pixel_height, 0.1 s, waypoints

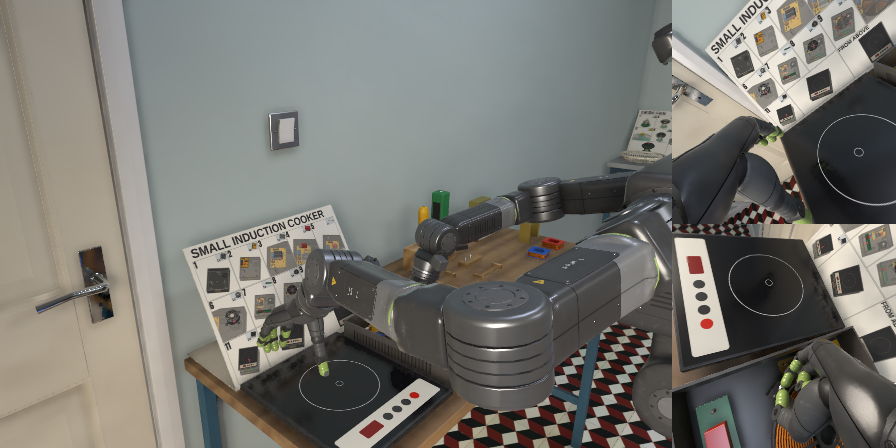R 172 576 925, 34 92 -19, -94 34 -1, 0, tips 18 34 106, 19 53 107, 7 44 67, -10 41 60, -21 40 54. L -71 493 749, 0 100 0, 70 0 -71, 96, tips 15 12 123, 21 -106 124, 4 -106 125, -13 -107 122, -28 -104 102. Base. Camera 627, -1 32 95, 100 2 0

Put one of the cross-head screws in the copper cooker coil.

R420338052500500500500t501503499i500499500m500500500r500500501l500500500 L300354134499501500500 B500500500
